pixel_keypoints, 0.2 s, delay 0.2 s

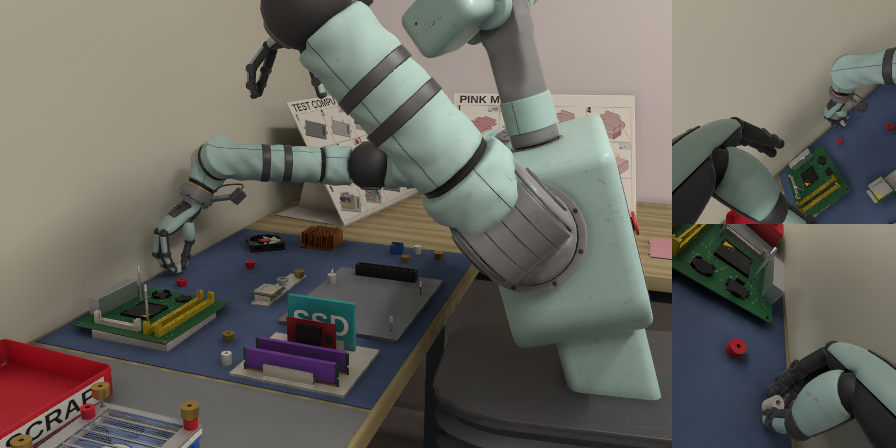R -286 73 1317, 1 96 27, -80 17 -58, 8, tips 13 28 105, 20 49 106, 6 48 105. L -69 -194 1066, 1 96 27, 96 7 -28, 81, tips 13 10 103, 18 -89 104, 3 -90 105. Base. Camera 449, 0 -96 -27

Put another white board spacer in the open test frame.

R358443459367543458356545462t501504499i499497499m500499499 L450173500485302500420300500 B500500500
